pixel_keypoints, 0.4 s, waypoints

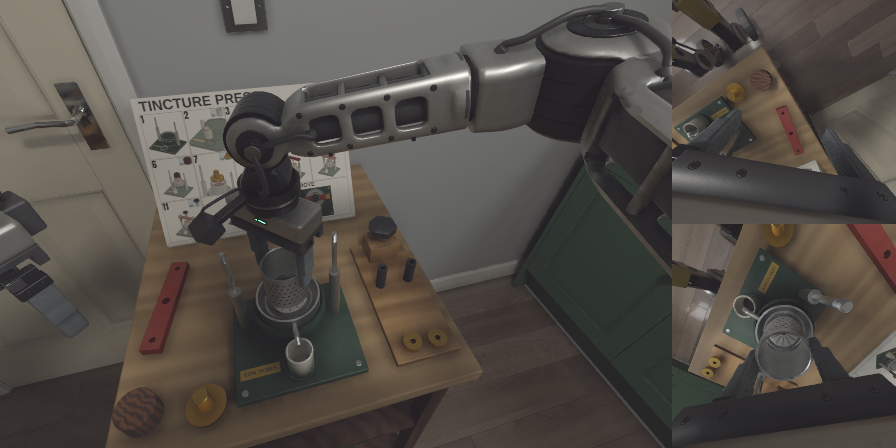R -75 61 466, 0 73 68, -86 -34 37, 64. L -319 81 352, 0 73 68, -87 -33 35, 107. Base. Camera 1315, 0 -73 -68

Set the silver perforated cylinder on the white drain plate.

R438481531469588531428558521 L129487500176578498239647502 B500500500
